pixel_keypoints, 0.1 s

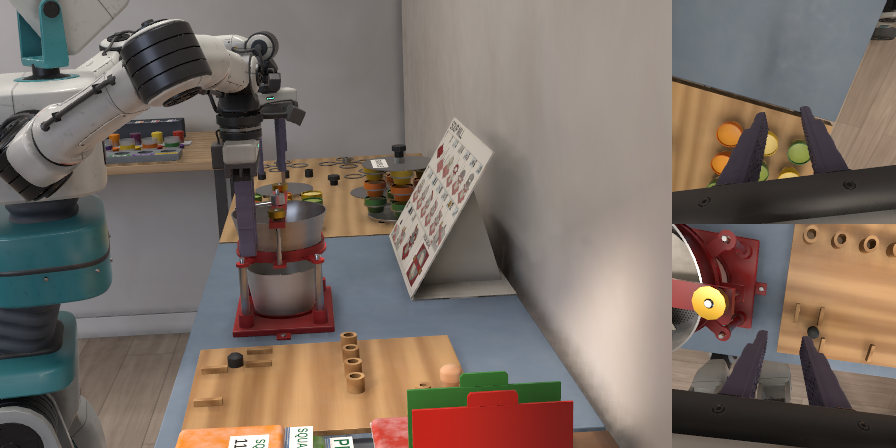R -135 30 1438, 4 97 26, 4 26 -97, 40. L -142 -124 2029, 5 97 26, -89 16 -43, 40. Base. Camera 571, -4 -97 -26

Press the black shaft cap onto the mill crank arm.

R404472491409576491408595491 L430332500422417500447411500 B500500500
